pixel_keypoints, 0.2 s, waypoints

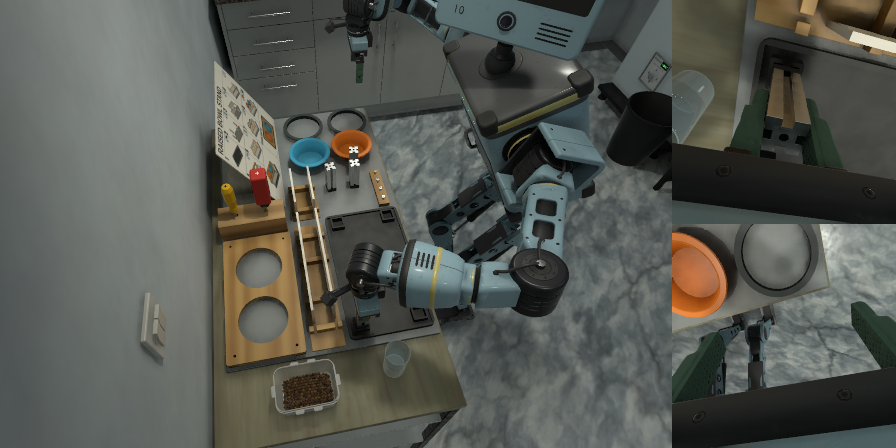R 66 -505 1359, 1 59 81, -11 -80 59, 110. L 63 205 999, 2 59 81, -19 -79 58, 28. Base. Camera 1858, -2 -59 -81

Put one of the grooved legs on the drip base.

R520213500 L527592504524621496527634512
